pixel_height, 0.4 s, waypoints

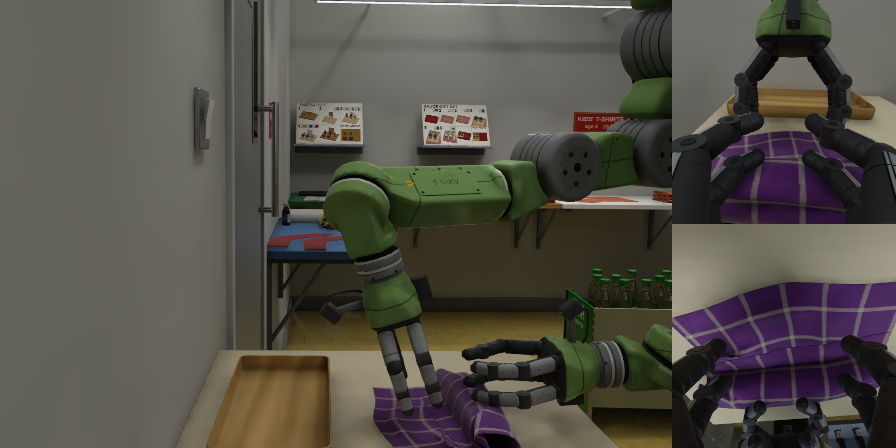R 109 316 873, 32 95 1, 3 -2 100, 97, tips 18 -57 147, 18 57 147, -18 57 147, -18 -57 147. L 186 301 866, -100 8 -3, -3 0 100, 34, tips 18 25 146, 18 -25 146, -18 -25 147, -18 25 147. Base. Camera 372, 0 12 99, 100 -1 0

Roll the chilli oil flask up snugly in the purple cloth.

R434408025497492497501t500500500i500500500m500501500r500500500 L477376068500500499501t500500500i500499500m500500500r500501501 B500500500
